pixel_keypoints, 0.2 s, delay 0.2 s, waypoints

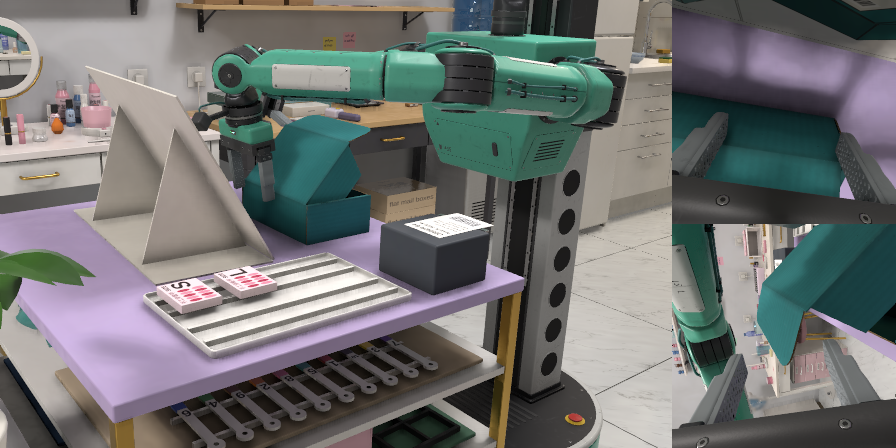R -74 -220 1408, 54 52 -66, -32 85 42, 65. L -148 -65 1315, 8 92 38, -60 -26 76, 92. Base. Camera 406, 3 -95 -30

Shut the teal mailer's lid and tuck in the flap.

R446234465482298500439312465 L408346500401434500433454500 B500500500
